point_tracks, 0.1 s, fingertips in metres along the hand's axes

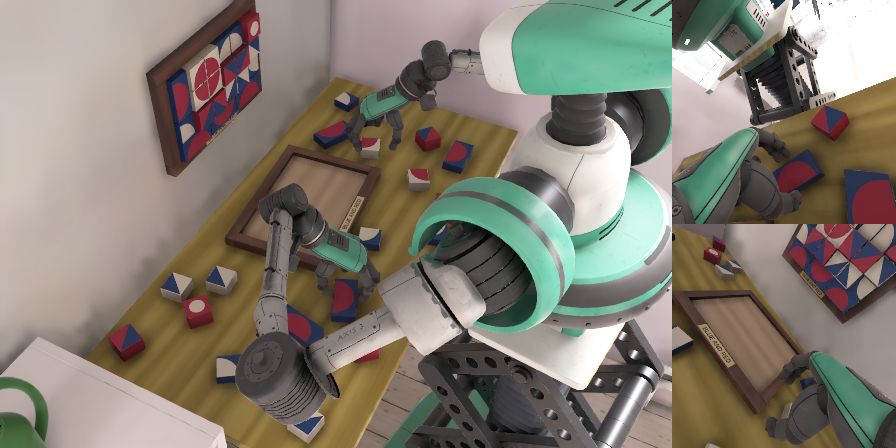R 83 -167 1498, -2 70 71, -100 -3 1, 56, tips 15 12 124, 24 82 126, 6 83 125, -10 40 66, -21 39 59. L 16 120 1290, -1 69 72, -100 -6 4, 49, tips 15 -15 124, 24 -78 126, 6 -79 125, -10 -41 66, -21 -39 60. Base. Camera 1045, 1 -70 -72
0: (378.1, 95.3, 1.412)
1: (392.9, 143.6, 1.497)
2: (356.6, 142.5, 1.498)
3 thumb: (0.015, 0.012, 0.124)
4 index: (0.024, 0.082, 0.126)
5 middle: (0.006, 0.083, 0.125)
6 ring: (-0.010, 0.040, 0.066)
7 little: (-0.021, 0.039, 0.059)
10: (345.2, 245.2, 1.204)
11: (324.8, 288.9, 1.292)
12: (363.0, 291.3, 1.289)
13 thumb: (0.015, -0.015, 0.124)
14 index: (0.024, -0.078, 0.126)
15 middle: (0.006, -0.079, 0.125)
16 ring: (-0.010, -0.041, 0.066)
17 little: (-0.021, -0.039, 0.060)
base: (0.000, 0.000, 0.000)

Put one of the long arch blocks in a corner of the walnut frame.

0: (384.9, 94.2, 1.416)
1: (398.9, 140.1, 1.506)
2: (363.6, 143.9, 1.496)
10: (345.0, 250.7, 1.212)
11: (327.0, 293.7, 1.300)
12: (360.4, 295.9, 1.297)
13 thumb: (0.015, -0.019, 0.124)
14 index: (0.024, -0.072, 0.126)
15 middle: (0.006, -0.074, 0.125)
base: (0.000, 0.000, 0.001)
